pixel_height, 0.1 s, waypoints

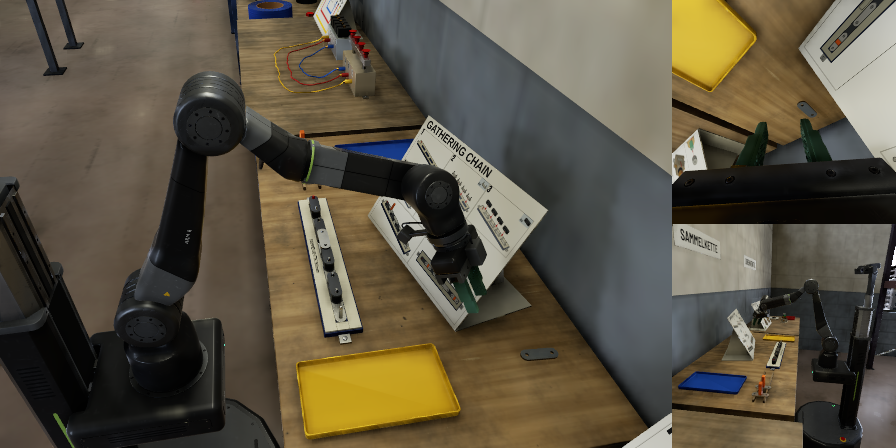R 252 650 635, 43 87 -23, 48 0 88, 39. Base. Camera 793, 0 61 79, 100 0 0

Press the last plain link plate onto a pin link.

R496300132499481499500 B500500500
